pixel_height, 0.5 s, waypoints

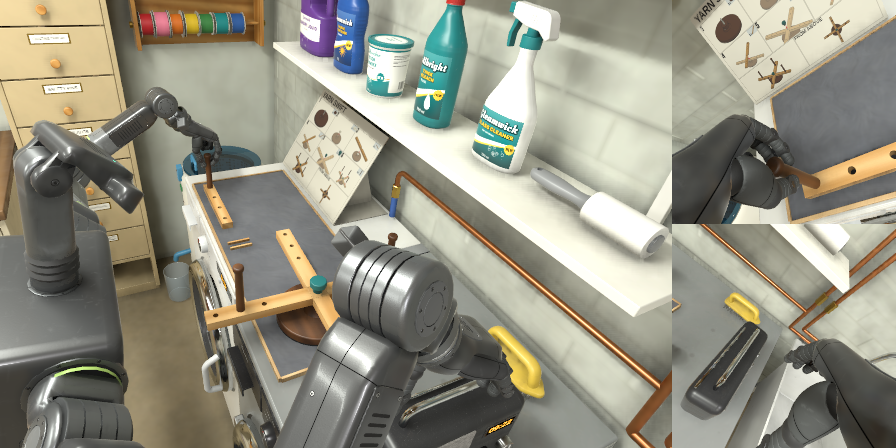R 148 428 311, 0 100 0, 90 0 44, 96, tips 15 -12 123, 21 106 124, 4 106 125, -13 107 122, -28 104 102. L -338 644 1217, 0 100 0, -81 0 -58, 9, tips 17 -36 125, 22 -60 123, 4 -59 120, -10 -40 66, -21 -39 60. Base. Camera 762, 4 57 82, 100 -8 0

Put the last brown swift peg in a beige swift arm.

R436387334500500500500 L206158130500500500491t499490497i500504498m501503498r500500500l500500500 B500500500
